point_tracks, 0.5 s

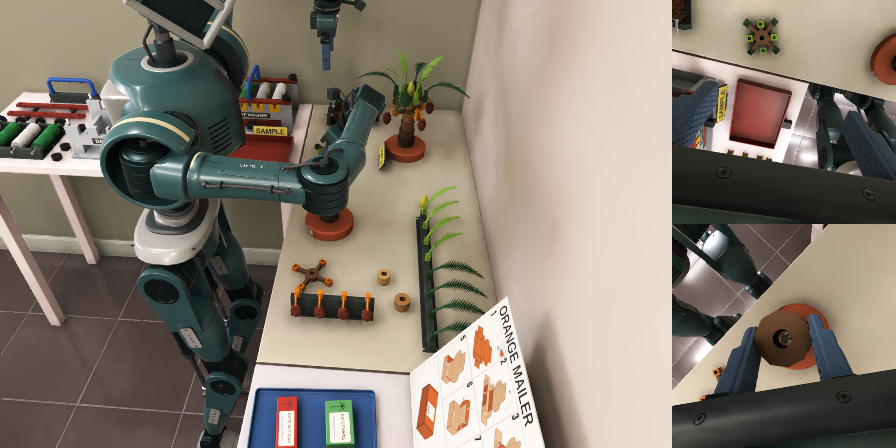R -17 -170 1299, -41 43 81, 62 -51 59, 41. L -21 -456 1441, 0 75 66, -7 66 -75, 110. Base. Camera 1823, 0 -75 -66
0: (349.0, 125.3, 1.203)
1: (319.9, 159.1, 1.281)
2: (335.7, 148.2, 1.317)
10: (326.7, 10.0, 1.361)
11: (325.2, 65.4, 1.392)
12: (328.9, 45.0, 1.489)
base: (0.000, 0.000, 0.000)

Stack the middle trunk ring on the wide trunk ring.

0: (348.2, 141.8, 1.232)
1: (320.9, 173.4, 1.312)
2: (334.8, 163.3, 1.345)
